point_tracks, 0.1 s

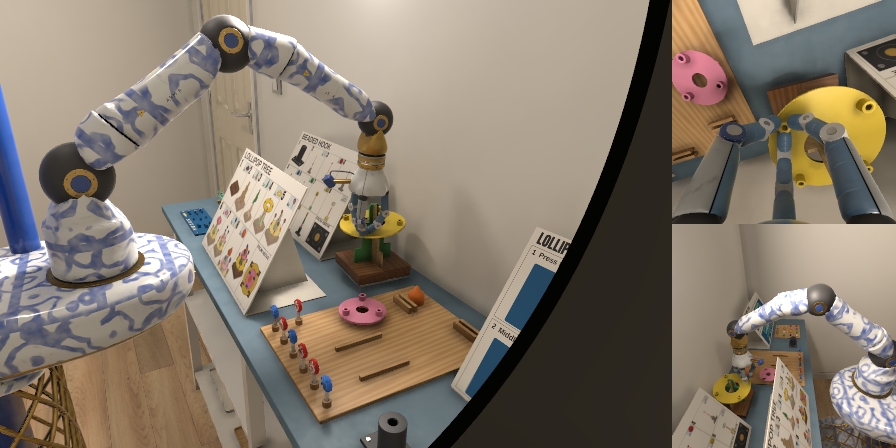R 66 10 1068, -6 91 42, 34 -38 86, 8, tips 0 -12 147, 12 6 147, -9 6 145. Base. Camera 1345, 0 -93 -37
0: (368.5, 177.9, 1.018)
1: (362.0, 229.6, 1.056)
2: (365.5, 224.9, 1.080)
3: (0.000, -0.012, 0.147)
4: (0.012, 0.006, 0.147)
5: (-0.009, 0.006, 0.145)
base: (0.000, 0.000, 0.000)

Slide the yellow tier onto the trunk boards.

0: (368.7, 185.4, 1.024)
1: (361.8, 237.1, 1.060)
2: (366.1, 231.1, 1.090)
3: (0.001, 0.010, 0.133)
4: (-0.015, -0.015, 0.124)
5: (0.013, -0.007, 0.128)
